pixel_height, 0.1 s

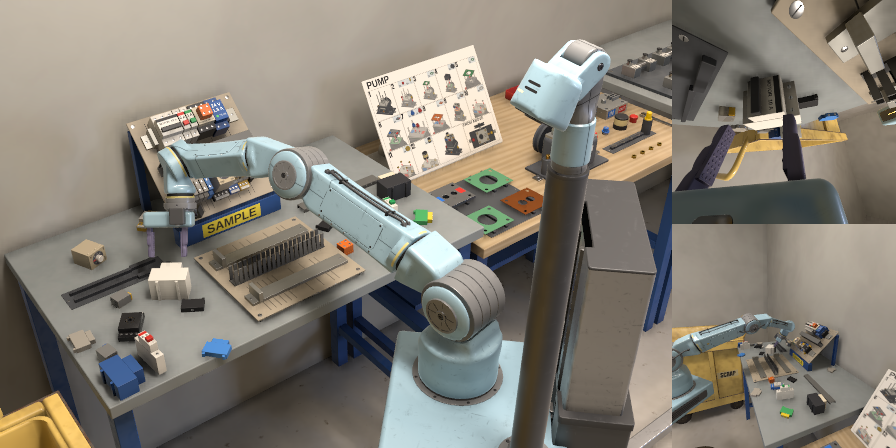R -365 1015 1437, -1 85 -53, 100 1 0, 59. Base. Camera 1089, -2 55 83, 100 3 0

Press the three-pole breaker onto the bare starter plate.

R182260054 B500500500
